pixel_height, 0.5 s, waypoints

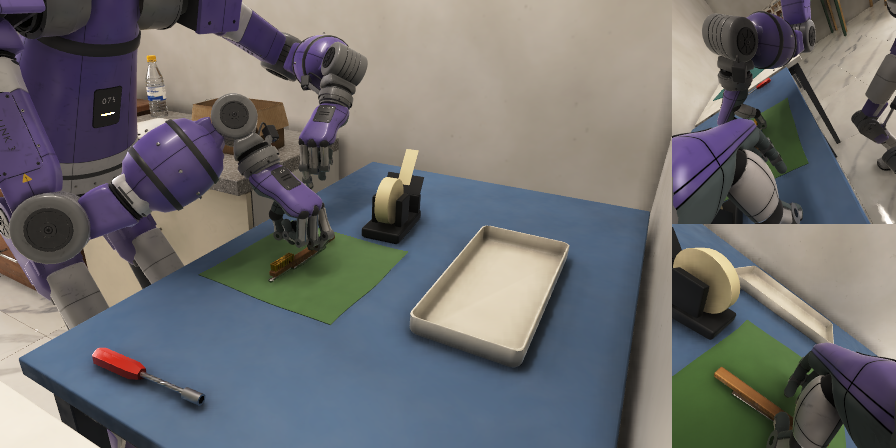R -56 373 720, 0 100 0, 85 0 -53, 11, tips 18 28 106, 18 66 108, 6 44 74, -10 40 66. L -38 324 921, 0 100 0, 38 0 92, 24, tips 15 -19 124, 15 -74 125, 6 -44 74, -10 -40 66. Base. Camera 396, 0 42 91, 100 0 0

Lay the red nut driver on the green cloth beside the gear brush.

R262248062500446501512t499492501i499507500m500500500r500500500 L315177072500500500499t500500500i500500500m500500500r500500500 B500500500
